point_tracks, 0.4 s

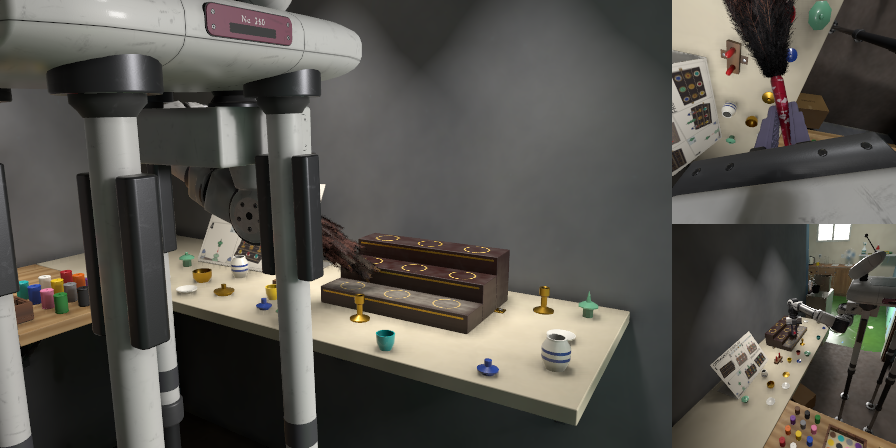R -168 -66 1391, -20 96 22, -9 21 -97, 14. Base. Camera 485, -2 -98 -20
0: (275.5, 148.5, 1.364)
1: (268.5, 195.1, 1.407)
2: (265.6, 197.4, 1.374)
base: (0.000, 0.000, 0.000)

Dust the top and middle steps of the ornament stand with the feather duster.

0: (311.1, 151.3, 1.304)
1: (302.5, 200.5, 1.340)
2: (301.3, 201.9, 1.320)
